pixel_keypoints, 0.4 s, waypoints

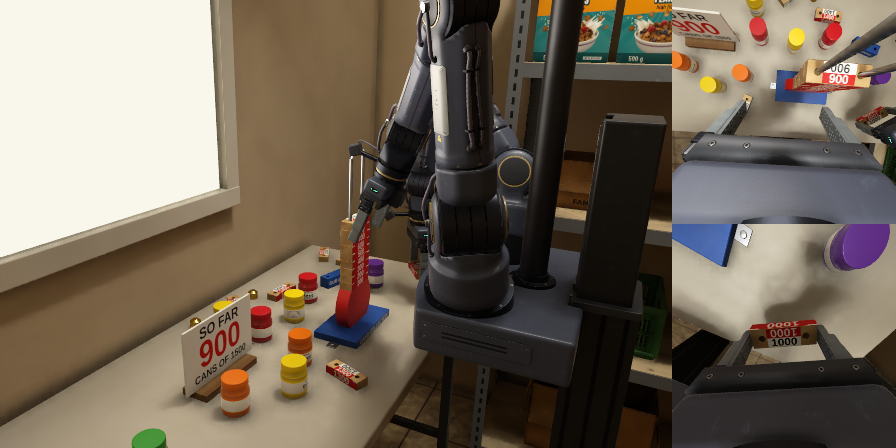R 218 113 1436, -2 95 30, -12 -30 95, 89. L 65 9 1143, -33 83 44, 47 -26 84, 107. Base. Camera 626, 1 -95 -30

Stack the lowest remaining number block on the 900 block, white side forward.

R582425444579504446578486445 L509475439520547430490579422 B500500500
